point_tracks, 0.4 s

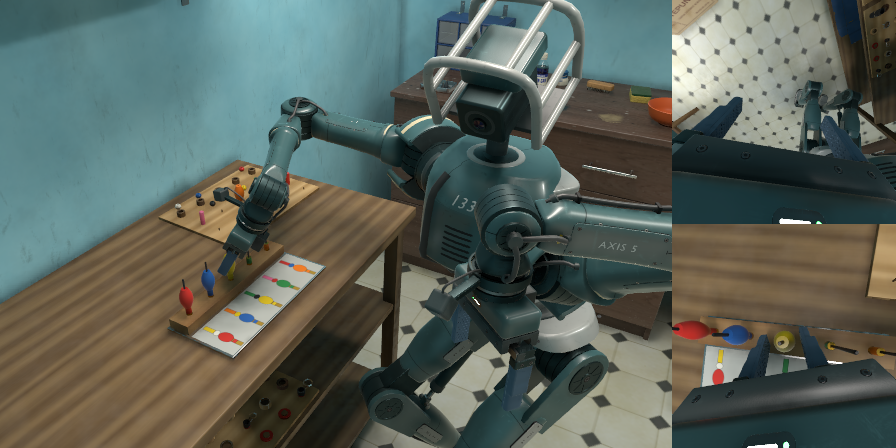R -231 82 1284, -47 69 55, 22 -52 83, 42. L 183 173 739, 1 85 53, -33 -50 80, 110. Base. Camera 822, -2 -85 -53
0: (249.4, 222.8, 1.218)
1: (222.1, 269.7, 1.259)
2: (232.6, 253.1, 1.310)
10: (495.8, 285.9, 0.676)
11: (457.4, 329.4, 0.792)
12: (513.3, 401.8, 0.687)
base: (0.000, 0.000, 0.000)

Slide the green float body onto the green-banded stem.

0: (253.9, 214.4, 1.205)
1: (226.1, 261.9, 1.246)
2: (236.8, 245.5, 1.297)
